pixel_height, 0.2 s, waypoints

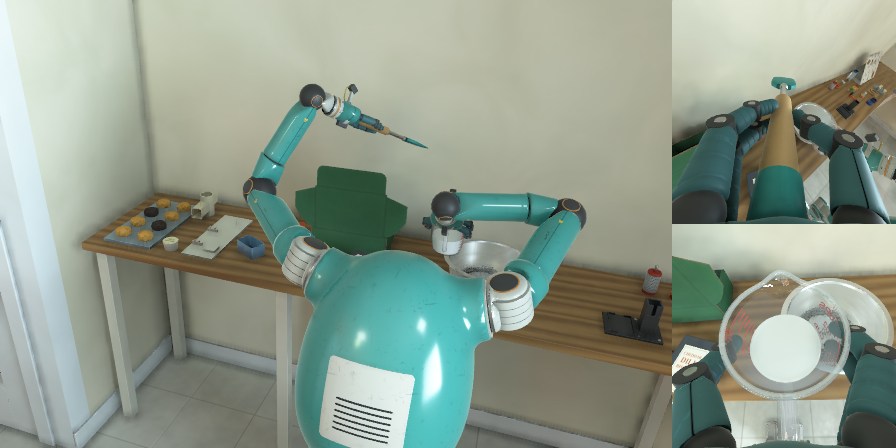R 352 774 1527, 23 65 73, 95 0 -30, 94, tips 0 -56 146, 12 57 147, -12 54 147. L 136 524 1684, 79 46 41, 54 -21 -81, 11, tips 0 15 145, 12 -14 146, -12 -13 146. Base. Camera 1027, 2 45 89, 100 -3 0

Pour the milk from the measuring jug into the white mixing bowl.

R447227255500501500485t500536496i500471499m500471498 L375126503500500500490t500470482i500530482m500521490 B498487500
